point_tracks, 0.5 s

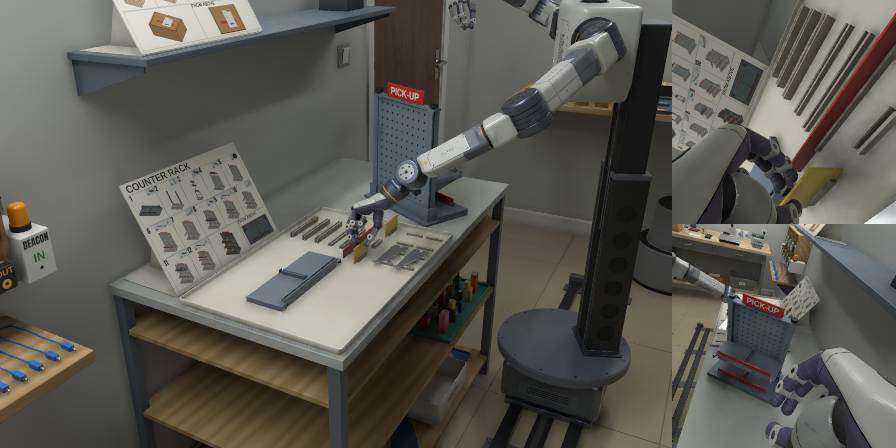R 461 -693 2244, 19 98 2, -80 17 -57, 13, tips 15 33 124, 24 61 125, 7 61 125, -10 40 66, -22 39 59. L 68 45 1727, -22 98 -1, 87 19 -46, 16, tips 14 -32 124, 24 -62 125, 6 -63 125, -10 -40 66, -21 -39 59. Base. Camera 791, -2 -92 -40
0: (461.0, -10.2, 2.241)
1: (470.6, 24.0, 2.253)
2: (464.1, 23.9, 2.235)
3: (0.015, 0.033, 0.124)
4: (0.024, 0.061, 0.125)
5: (0.007, 0.061, 0.125)
6: (-0.010, 0.040, 0.066)
7: (-0.022, 0.039, 0.059)
10: (370.4, 196.2, 1.728)
11: (366.5, 241.3, 1.719)
12: (354.7, 238.6, 1.735)
13: (0.014, -0.032, 0.124)
14: (0.024, -0.062, 0.125)
15: (0.006, -0.063, 0.125)
16: (-0.010, -0.040, 0.066)
17: (-0.021, -0.039, 0.059)
base: (0.000, 0.000, 0.000)

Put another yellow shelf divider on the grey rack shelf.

0: (461.0, -10.2, 2.241)
1: (470.7, 24.0, 2.253)
2: (464.1, 23.9, 2.234)
3: (0.015, 0.032, 0.124)
7: (-0.021, 0.039, 0.059)
10: (370.4, 201.0, 1.734)
11: (366.5, 245.9, 1.725)
12: (354.8, 243.2, 1.741)
13: (0.015, -0.031, 0.124)
16: (-0.010, -0.040, 0.065)
17: (-0.021, -0.039, 0.058)
